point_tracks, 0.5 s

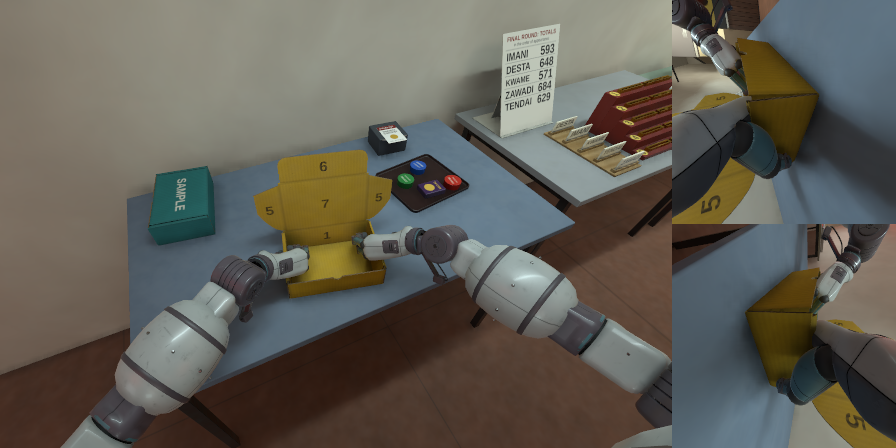R 101 46 933, -15 -16 98, -98 15 -12, 9, tips 21 46 151, 29 77 153, 6 74 154. L -138 86 905, -23 -17 96, -97 12 -22, 3, tips 20 -46 152, 29 -69 153, 7 -69 153. Base. Head -10 47. Camera 750, 0 -68 -73
0: (382.1, 249.0, 0.815)
1: (374.9, 238.3, 0.934)
2: (365.1, 239.9, 0.931)
3: (0.021, 0.046, 0.151)
4: (0.029, 0.077, 0.153)
5: (0.006, 0.074, 0.154)
10: (290.0, 266.2, 0.790)
11: (281.5, 254.2, 0.902)
12: (289.8, 253.0, 0.907)
13: (0.020, -0.046, 0.152)
14: (0.029, -0.069, 0.153)
15: (0.007, -0.069, 0.153)
base: (0.000, 0.000, 0.000)
head: (-0.175, 0.821)

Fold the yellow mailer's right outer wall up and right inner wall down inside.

0: (381.3, 253.6, 0.825)
1: (373.0, 241.9, 0.943)
2: (366.2, 242.9, 0.940)
3: (0.025, 0.073, 0.139)
4: (0.029, 0.061, 0.147)
5: (0.007, 0.062, 0.149)
10: (289.5, 268.2, 0.794)
11: (281.7, 255.1, 0.907)
12: (288.9, 254.1, 0.911)
13: (0.016, -0.078, 0.138)
14: (0.029, -0.050, 0.144)
15: (0.007, -0.059, 0.148)
